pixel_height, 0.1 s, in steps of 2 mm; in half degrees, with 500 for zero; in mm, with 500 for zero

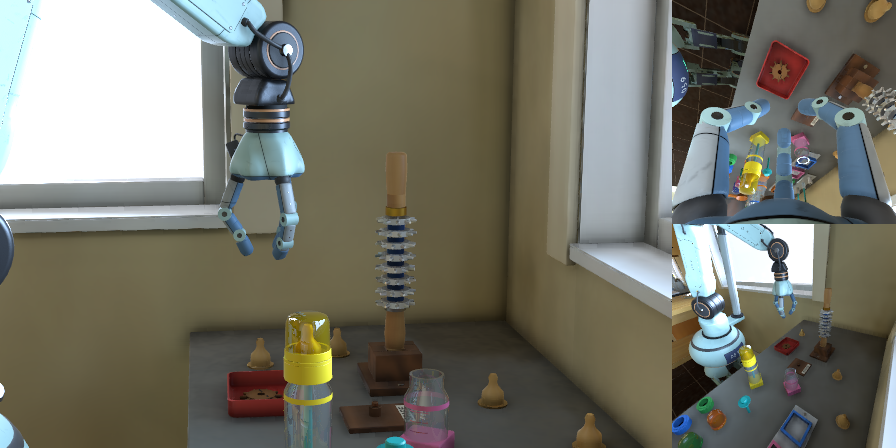R -89 265 1337, 0 100 0, 100 0 6, 39, tips 0 -27 147, 23 14 146, -24 14 147. Camera 1261, 0 18 98, 100 0 0

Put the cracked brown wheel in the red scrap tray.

done
